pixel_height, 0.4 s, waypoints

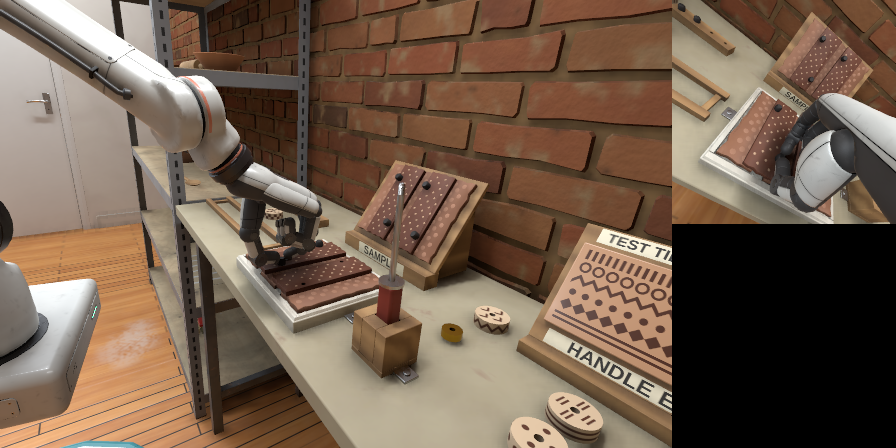R -79 283 577, 4 100 2, 84 -5 54, 0, tips 25 51 154, 26 80 156, 9 64 92, -14 60 82, -31 58 74. Base. Camera 324, 2 34 94, 100 -5 0

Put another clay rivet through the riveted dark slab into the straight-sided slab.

R283255051500499500505t500495500i499506500m500499503r500499502l500499502 B500500500
